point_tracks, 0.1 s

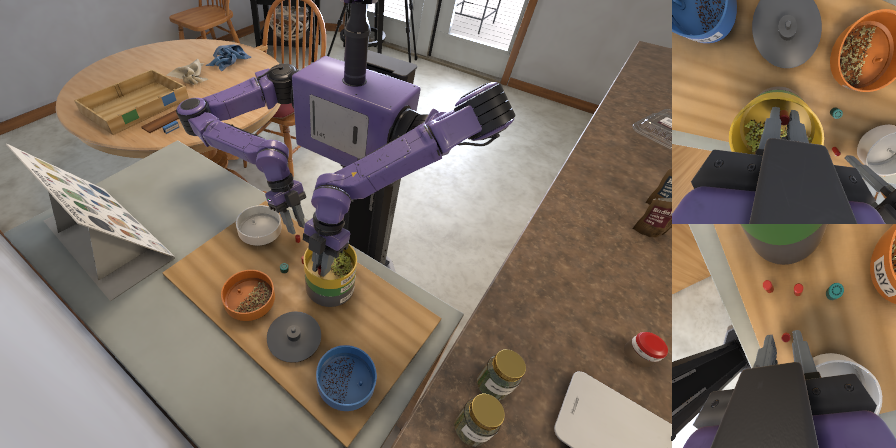R -113 6 1089, 24 85 47, -76 47 -45, 26. L -34 104 918, -13 79 60, -82 -42 38, 14. Base. Camera 878, 2 -68 -73
0: (282.2, 187.3, 1.033)
1: (301.7, 221.3, 1.099)
2: (288.6, 228.9, 1.079)
10: (326.6, 227.1, 0.846)
11: (315.0, 263.1, 0.924)
12: (326.4, 269.6, 0.911)
base: (0.000, 0.000, 0.000)

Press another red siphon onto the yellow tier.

0: (282.2, 187.2, 1.033)
1: (301.7, 221.3, 1.099)
2: (288.7, 228.8, 1.079)
10: (327.1, 230.1, 0.854)
11: (317.7, 266.9, 0.930)
12: (324.4, 270.8, 0.922)
